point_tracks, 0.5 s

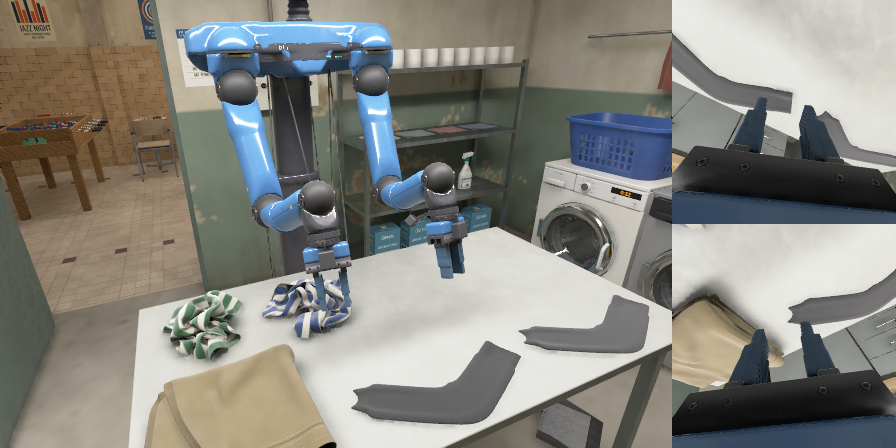R -2 166 826, 17 98 4, 99 -17 1, 39. L 279 112 933, 17 98 5, 74 -16 65, 40. Base. Camera 1476, -3 -92 -39
0: (324.4, 245.7, 0.821)
1: (320.5, 303.8, 0.826)
2: (347.9, 299.0, 0.827)
10: (443.8, 220.3, 0.927)
11: (458.5, 266.9, 0.952)
12: (444.7, 272.8, 0.913)
base: (0.000, 0.000, 0.000)

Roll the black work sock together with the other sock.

0: (323.0, 245.9, 0.821)
1: (319.3, 304.0, 0.826)
2: (346.7, 299.1, 0.826)
10: (442.6, 220.2, 0.926)
11: (457.5, 266.7, 0.951)
12: (443.7, 272.7, 0.913)
base: (0.003, 0.019, -0.004)
